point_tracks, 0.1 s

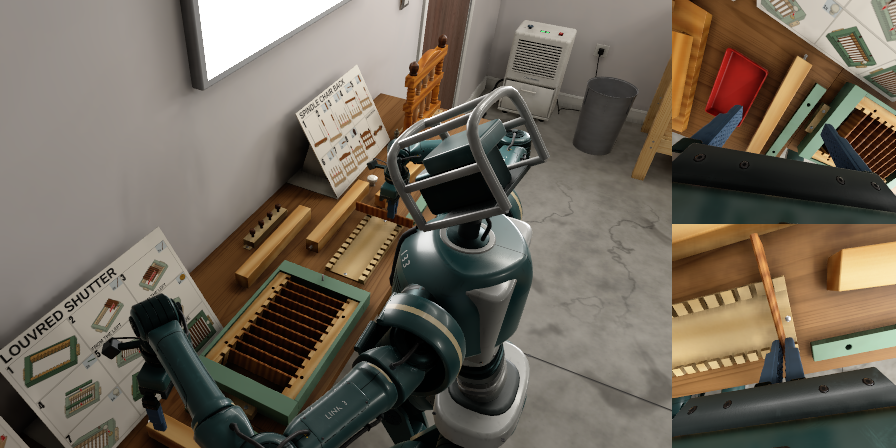R 165 -33 1674, -2 77 63, 46 -55 69, 6. L -291 308 1024, -3 78 63, 21 -61 76, 110. Base. Camera 1075, 3 -78 -63
0: (394.8, 178.4, 1.598)
1: (389.4, 214.3, 1.665)
2: (392.8, 209.6, 1.683)
10: (162.8, 351.9, 0.948)
11: (188.2, 365.1, 1.073)
12: (157.5, 426.0, 0.974)
base: (0.000, 0.000, 0.000)

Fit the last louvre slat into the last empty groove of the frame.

0: (394.7, 167.6, 1.566)
1: (389.5, 204.3, 1.635)
2: (392.2, 200.6, 1.649)
10: (162.9, 352.1, 0.948)
11: (188.2, 365.2, 1.073)
12: (157.6, 426.1, 0.974)
